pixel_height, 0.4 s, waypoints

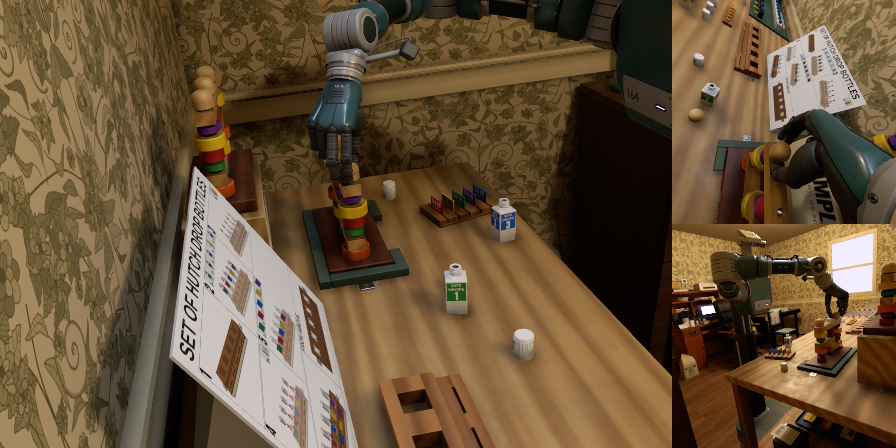R -17 390 955, -1 100 0, -32 0 -95, 40, tips 14 20 124, 24 74 126, 6 74 125, -10 41 66, -22 39 60. Base. Camera 572, -5 45 89, 100 10 0

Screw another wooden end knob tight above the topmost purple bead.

R348169180501409500500t500500500i500500500m500500500r500500500l500500499
